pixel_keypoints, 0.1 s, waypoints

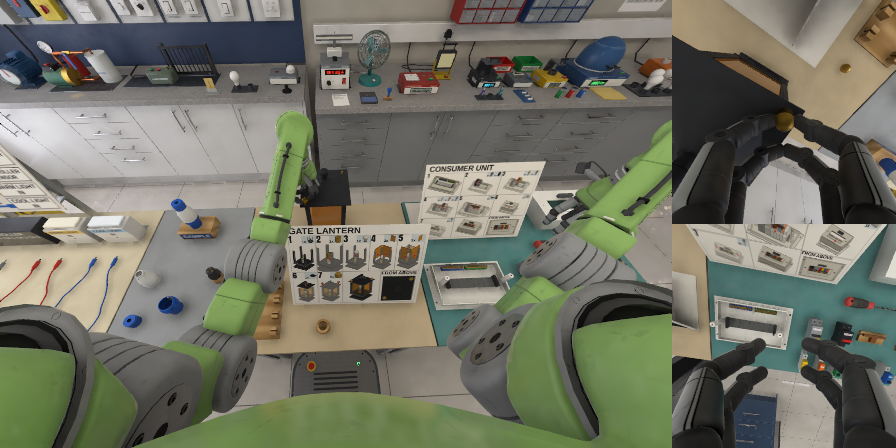R 589 0 581, 0 55 83, 97 -19 13, 39, tips 18 -27 147, 18 28 146, -18 28 146, -18 -28 146. L -109 -93 731, -5 48 88, -85 44 -29, 16, tips 18 16 145, 18 -16 145, -18 -5 142, -18 5 142. Base. Head -2 56. Camera 796, 0 -55 -83

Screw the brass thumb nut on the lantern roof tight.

R772453498714503498736495500m500500500r500501500 L462419500464456507470455496t500474487i500537478m500527483r500473483 B501500500 E501498
